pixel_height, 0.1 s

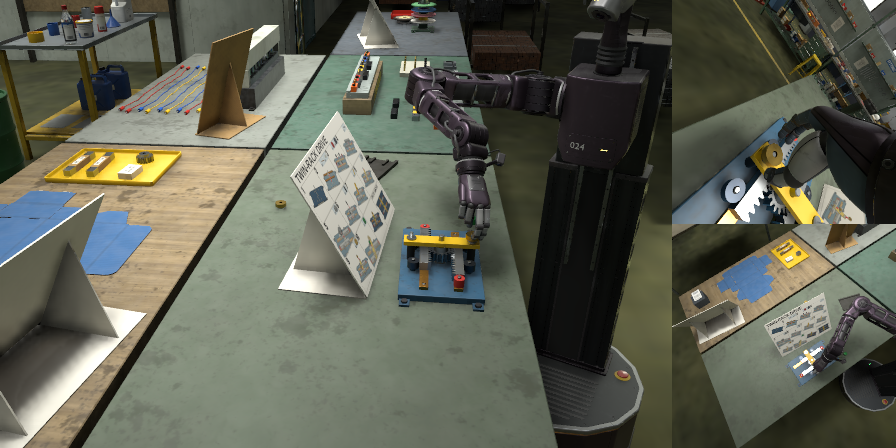R 286 641 1193, -11 99 -3, 11 -2 -99, 43, tips 12 12 104, 20 67 105, 5 67 105, -8 34 55, -18 33 50. Base. Camera 739, -1 46 89, 100 2 0

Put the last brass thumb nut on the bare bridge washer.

R474219120494502525501t500500500i500500500m500500500r500500500l500500499 B500500500
